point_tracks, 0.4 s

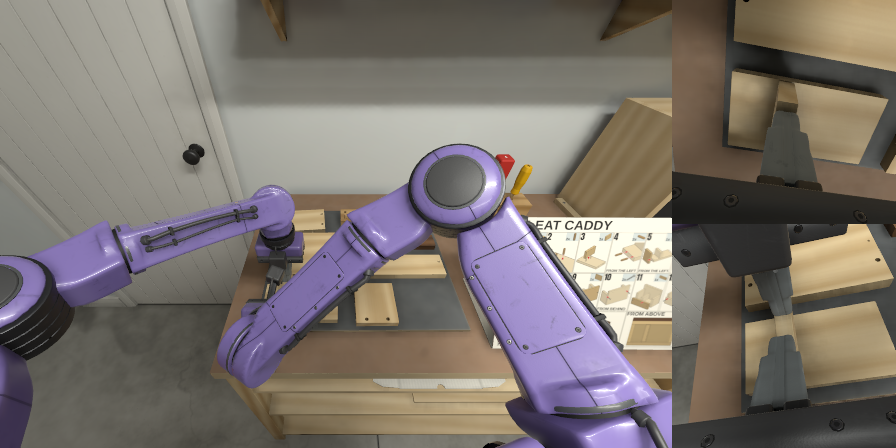R -119 160 584, -1 -8 100, 100 0 1, 0. L -118 120 636, 0 73 69, 100 0 0, 0. Base. Head -15 43. Camera 618, 0 -74 -68
0: (267.5, 320.5, 0.465)
1: (275.9, 296.1, 0.584)
2: (285.0, 296.1, 0.585)
10: (278.3, 238.9, 0.553)
11: (289.8, 273.5, 0.636)
12: (281.4, 273.4, 0.636)
base: (0.000, 0.000, 0.000)
head: (-0.270, 0.750)

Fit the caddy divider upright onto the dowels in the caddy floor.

0: (268.8, 316.3, 0.470)
1: (277.3, 295.0, 0.590)
2: (286.4, 294.9, 0.590)
10: (278.2, 239.3, 0.562)
11: (289.5, 273.9, 0.644)
12: (281.2, 273.9, 0.644)
